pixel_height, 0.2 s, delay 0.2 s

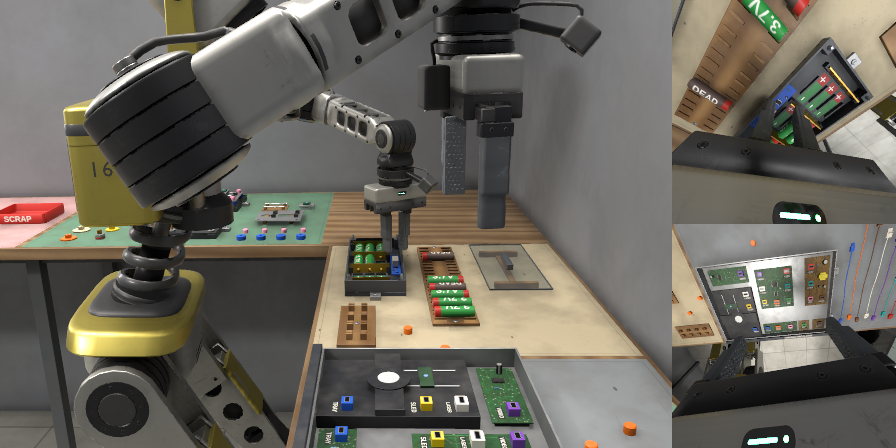R 114 134 548, 0 100 0, 7 0 -100, 110. L 104 381 1181, 0 100 0, -90 0 -45, 25. Base. Camera 449, -1 27 96, 100 3 0

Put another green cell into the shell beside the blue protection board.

R469194315 L425249068500426500500 B500500500
